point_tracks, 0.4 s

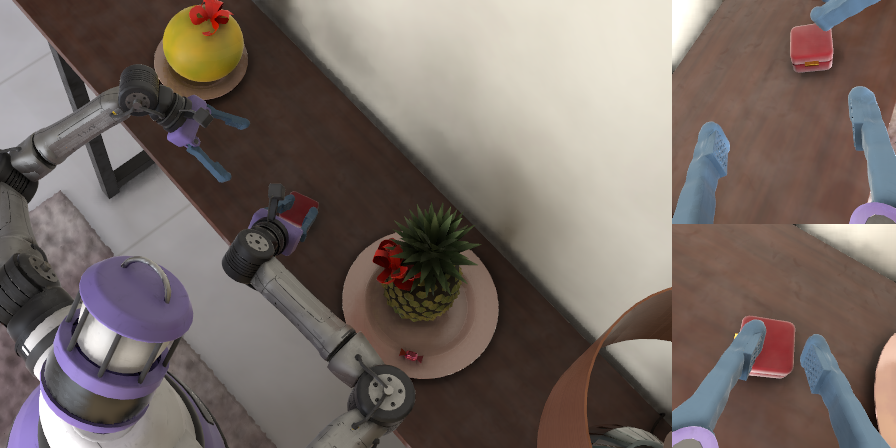R -68 -25 1808, 37 -38 85, 86 48 -16, 32. L -192 -138 1823, 72 45 53, -25 88 -41, 100. Camera 2609, 6 -40 -91
0: (269.9, 234.5, 1.706)
1: (285.7, 202.3, 1.812)
2: (310.0, 216.0, 1.803)
10: (179.0, 115.4, 1.760)
11: (221.4, 176.4, 1.799)
12: (240.8, 121.3, 1.847)

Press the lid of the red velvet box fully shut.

0: (272.9, 252.4, 1.636)
1: (273.3, 208.6, 1.748)
2: (330.6, 241.1, 1.729)
10: (179.1, 115.4, 1.760)
11: (221.5, 176.4, 1.799)
12: (240.8, 121.3, 1.847)
